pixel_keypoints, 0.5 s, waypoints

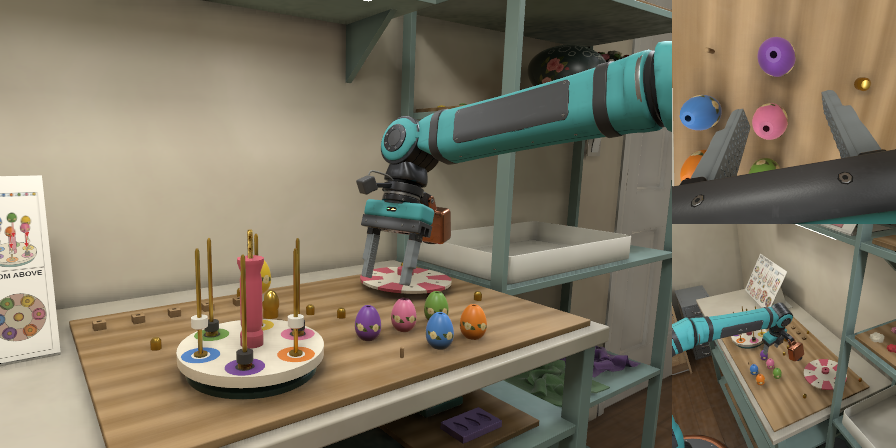R 84 84 827, -20 97 -9, -79 -11 61, 64. Base. Camera 318, 1 -99 -16

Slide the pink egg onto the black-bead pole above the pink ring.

R584478504590589498548575505 B500500500
